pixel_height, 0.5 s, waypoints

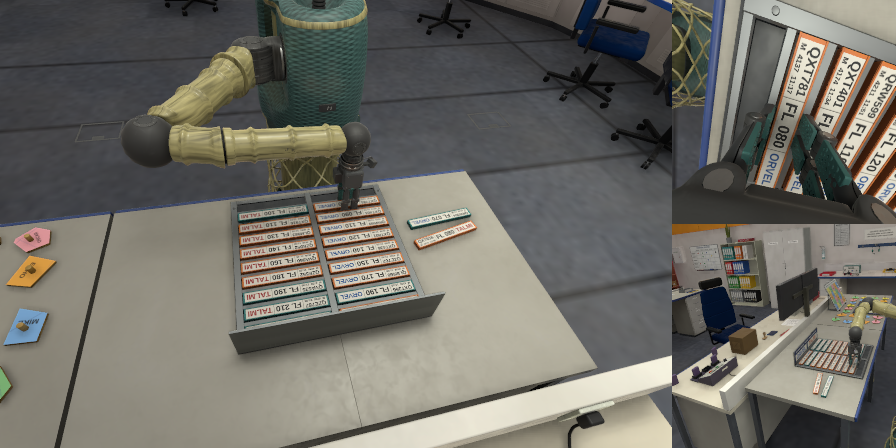R 76 784 750, 0 100 0, 22 0 -98, 34. Base. Camera 817, 4 77 64, 100 -5 0

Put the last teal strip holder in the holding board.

R354193068500501499500 B500500500
